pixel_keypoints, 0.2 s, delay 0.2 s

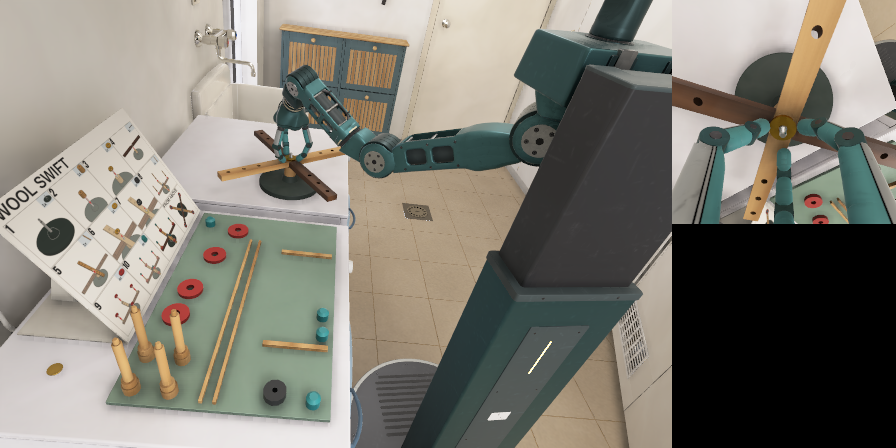R -136 -202 1137, -12 80 59, 39 59 -71, 38, tips 0 -28 153, 23 14 153, -23 13 153. Base. Camera 621, 12 -80 -58

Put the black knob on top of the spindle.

R452327480447381484454396477t500496500i505502500m495503500 B500500500
